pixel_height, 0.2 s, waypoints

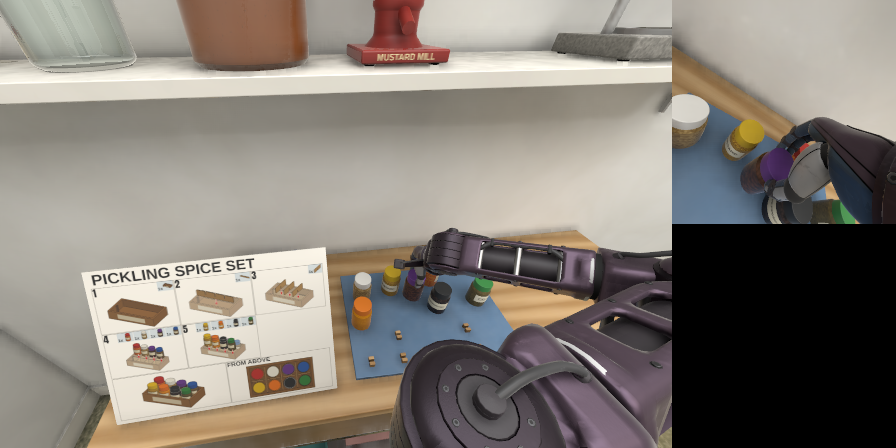R 195 488 411, 1 100 0, 15 0 99, 35, tips 12 15 104, 21 63 105, 6 63 105, -8 33 51, -18 33 47. Base. Head -50 38. Camera 602, 0 62 78, 100 0 0

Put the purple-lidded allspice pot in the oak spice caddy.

R416260163500498500485t501518496i499491498m500490497r500500499l501500499 B500500500
